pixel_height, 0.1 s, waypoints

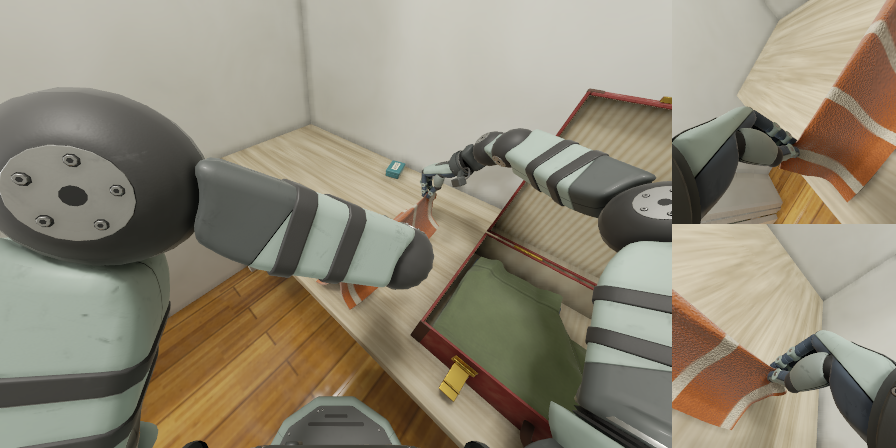R 264 410 520, -2 100 0, -59 -1 81, 0, tips 13 31 105, 18 42 106, 4 42 105, -10 38 102. L 17 409 288, 0 100 1, 49 1 -87, 0, tips 12 -32 105, 17 -44 106, 4 -44 106, -11 -38 102. Base. Head 0 46. Camera 525, 0 72 69, 100 0 0

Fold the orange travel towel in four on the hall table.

R428181153501501500500t505539475i497476486m500488493r500500500 L342247154500500500500t507460474i498524487m500512493r500500500 B500500500 E499500
